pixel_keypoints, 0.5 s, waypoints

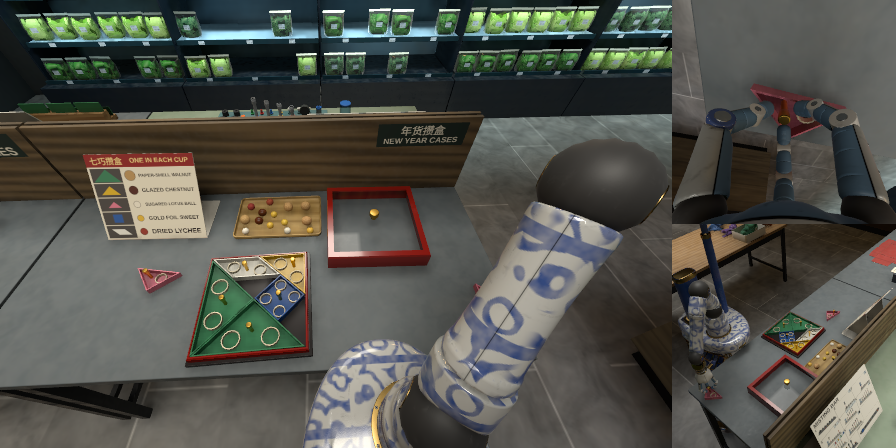R 429 226 737, 0 65 76, 21 -74 64, 27, tips 0 -22 146, 19 10 147, -19 10 146. Base. Camera 750, 0 -65 -76

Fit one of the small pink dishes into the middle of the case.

R682593500660633508659617493t500510497i488494495m511494495 B500500500
